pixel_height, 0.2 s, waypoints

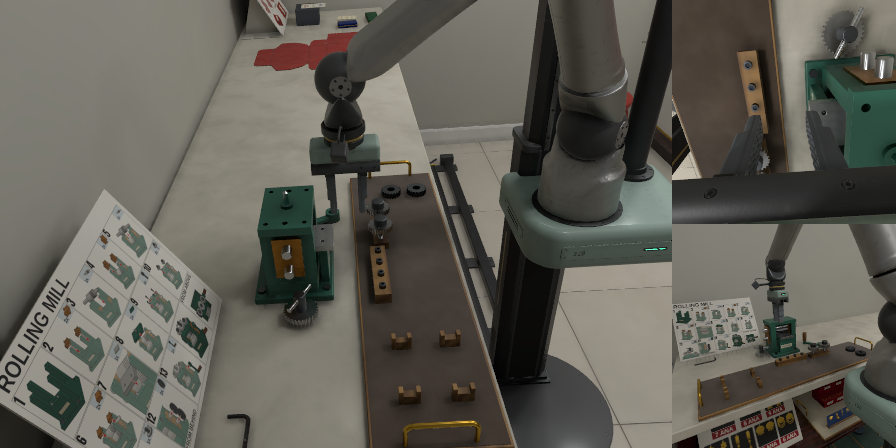R -14 518 823, 0 100 0, -100 0 -1, 37. Base. Camera 718, -4 56 83, 100 7 0

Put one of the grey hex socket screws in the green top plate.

R363228157500500500489 B500500500
